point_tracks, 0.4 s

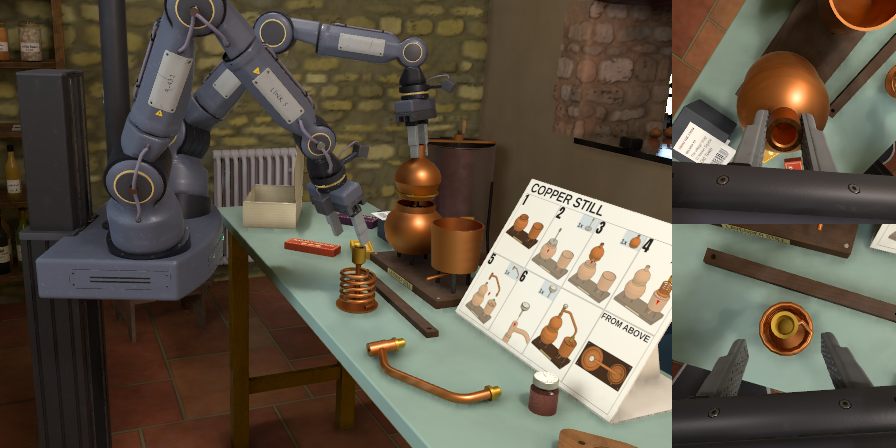R 28 19 1358, 30 79 53, 66 22 -71, 66. L 193 -168 1584, 10 98 18, -59 20 -78, 28. Base. Camera 546, 3 -96 -27
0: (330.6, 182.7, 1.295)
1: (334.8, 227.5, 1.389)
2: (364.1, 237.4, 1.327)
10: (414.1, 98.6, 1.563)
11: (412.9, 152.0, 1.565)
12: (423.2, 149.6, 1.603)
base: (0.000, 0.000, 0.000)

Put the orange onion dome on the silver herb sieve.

0: (330.3, 182.5, 1.295)
1: (334.6, 227.4, 1.389)
2: (363.9, 237.3, 1.328)
10: (413.2, 107.9, 1.569)
11: (415.1, 160.3, 1.582)
12: (419.4, 159.2, 1.597)
